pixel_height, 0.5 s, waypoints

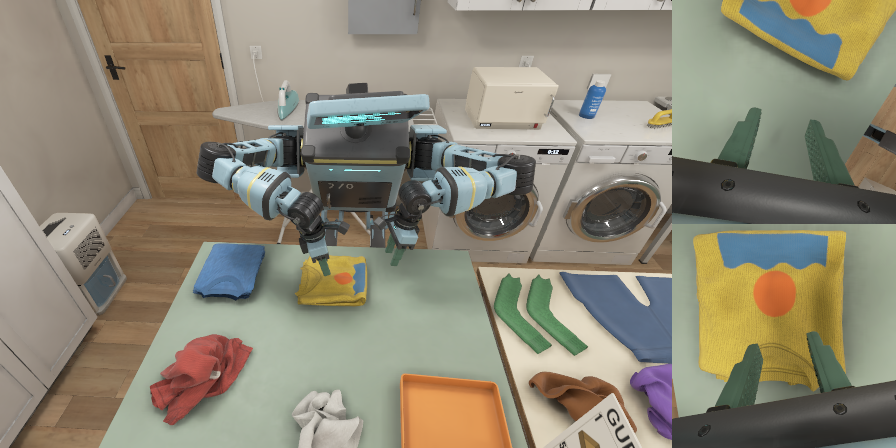R -42 773 782, 20 98 4, 18 1 -98, 45. L 156 772 817, -21 98 -2, -17 -2 99, 45. Base. Camera 869, -1 62 78, 100 1 0

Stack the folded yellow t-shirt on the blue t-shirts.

R326253097496551499500 L393265097495551500500 B500500500
